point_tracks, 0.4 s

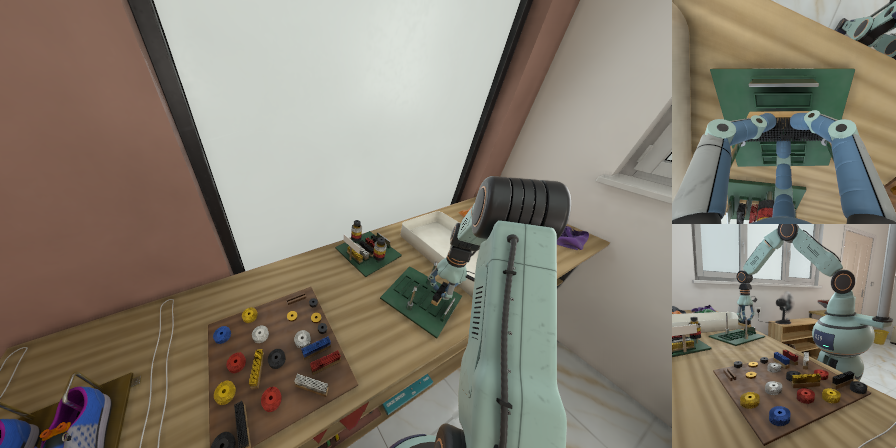R 392 246 820, 0 82 57, -96 16 -23, 24, tips 0 -19 145, 16 8 144, -20 11 146. Base. Camera 780, 0 -81 -58
0: (452.1, 266.8, 0.751)
1: (447.2, 288.7, 0.825)
2: (437.0, 291.4, 0.815)
3: (0.000, -0.019, 0.145)
4: (0.016, 0.008, 0.144)
5: (-0.020, 0.011, 0.146)
base: (0.000, 0.000, 0.000)

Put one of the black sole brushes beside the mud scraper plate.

0: (447.7, 270.4, 0.772)
1: (444.6, 294.2, 0.834)
2: (437.9, 296.1, 0.828)
3: (0.000, -0.015, 0.143)
4: (0.010, 0.008, 0.142)
5: (-0.009, 0.004, 0.142)
